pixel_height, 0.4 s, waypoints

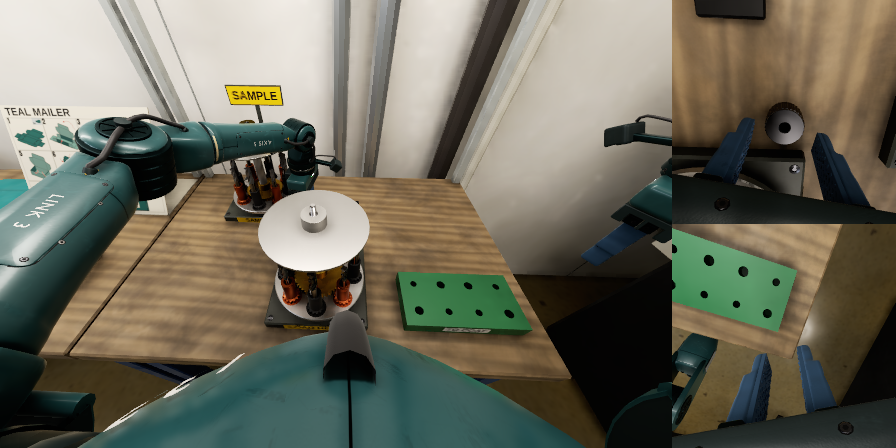R 379 256 193, 0 100 1, 88 -1 47, 26. L -83 432 490, 0 100 0, -23 0 -97, 54. Base. Camera 484, 0 72 69, 100 0 0

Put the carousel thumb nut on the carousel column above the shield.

R601250228 L307213017500499500500
